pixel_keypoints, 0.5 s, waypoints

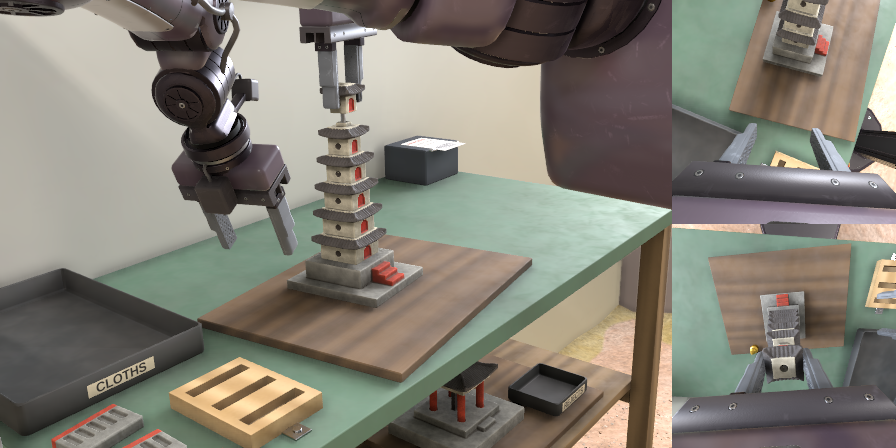R 9 -168 1020, 5 95 31, -55 28 -78, 44. L -89 17 879, 23 73 64, 91 7 -41, 69. Base. Camera 1249, -5 -95 -31

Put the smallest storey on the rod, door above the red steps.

R501183504519318502494329506 L387396500 B500500500
